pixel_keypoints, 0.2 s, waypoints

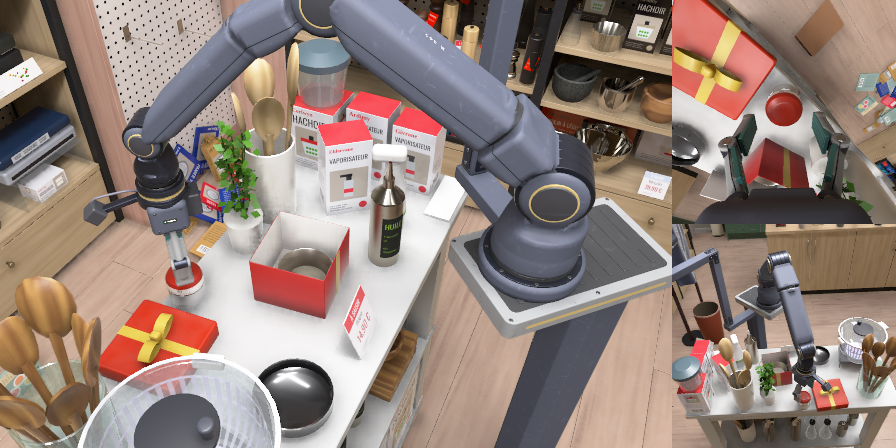R -234 53 933, 0 73 68, -35 -64 68, 71. Camera 761, 0 -73 -69

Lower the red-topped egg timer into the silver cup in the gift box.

R332481520352600519342538518
